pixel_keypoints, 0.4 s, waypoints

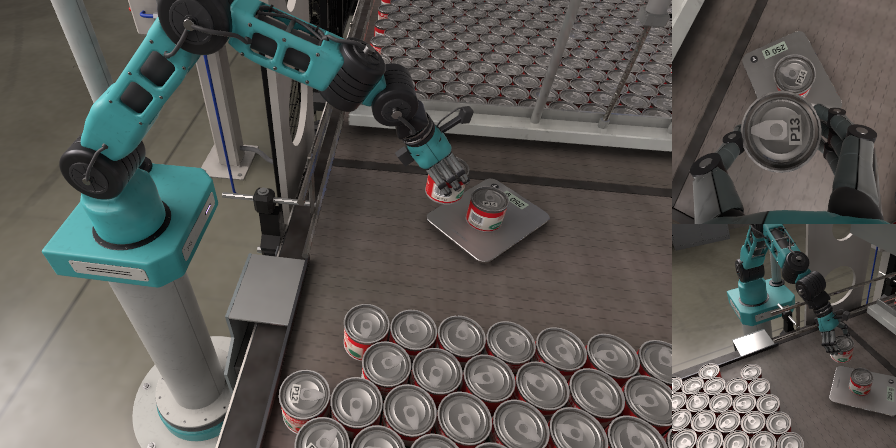R 211 -97 900, 55 46 70, 27 70 -67, 68, tips 0 -45 121, 19 35 123, 0 39 123, -19 36 123. Camera 726, -1 -70 -71

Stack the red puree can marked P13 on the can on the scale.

R595362499616403488630441497t500533494i500481497m500480498r500481497
